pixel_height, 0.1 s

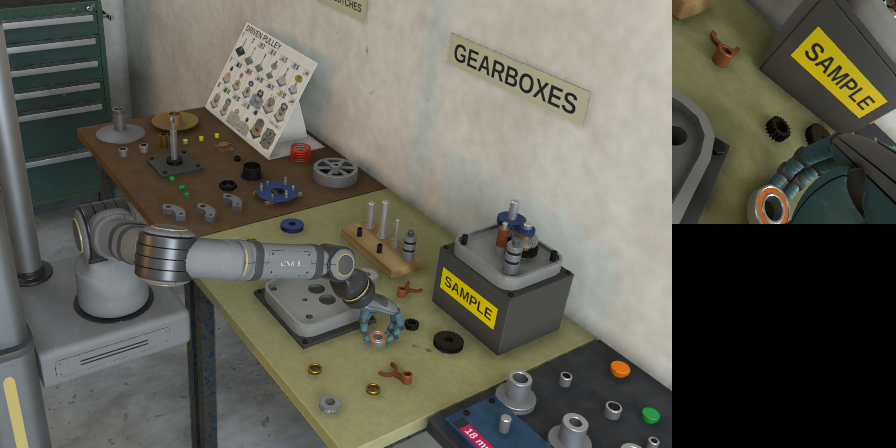R 142 933 1157, 0 100 -1, 98 0 21, 30, tips 13 17 105, 20 59 105, 5 59 105. Base. Camera 947, 3 51 86, 100 -6 0

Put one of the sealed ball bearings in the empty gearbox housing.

R378330025500500500485t501508499i500497499m500498499 B500500500
